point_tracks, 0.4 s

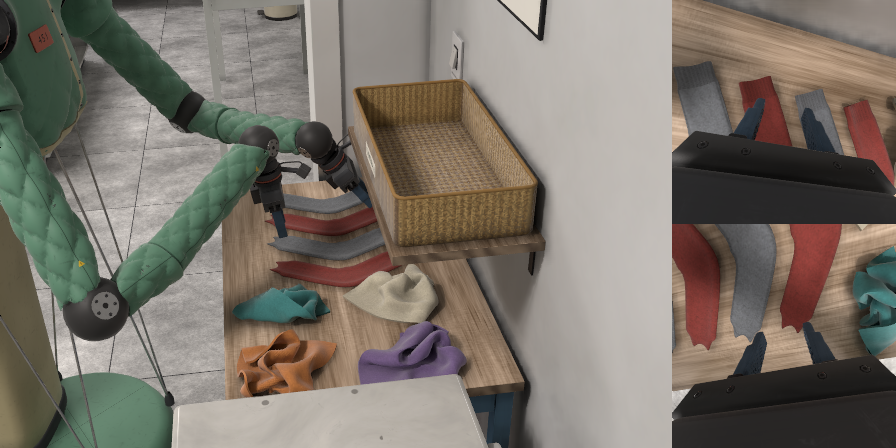R -125 3 1899, 20 83 53, 14 51 -85, 52. L 78 -69 2059, 62 62 47, 14 51 -85, 52. Base. Camera 1871, -3 -85 -52
0: (267.6, 179.5, 1.836)
1: (279.0, 216.3, 1.930)
2: (281.5, 232.4, 1.869)
10: (336.3, 163.6, 2.002)
11: (368.9, 202.4, 2.028)
12: (364.0, 188.4, 2.090)
base: (0.000, 0.000, 0.000)

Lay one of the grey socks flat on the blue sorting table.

0: (267.3, 179.4, 1.903)
1: (278.6, 215.9, 1.993)
2: (280.7, 229.6, 1.939)
10: (341.6, 179.5, 1.970)
11: (374.3, 218.0, 2.000)
12: (369.7, 204.9, 2.054)
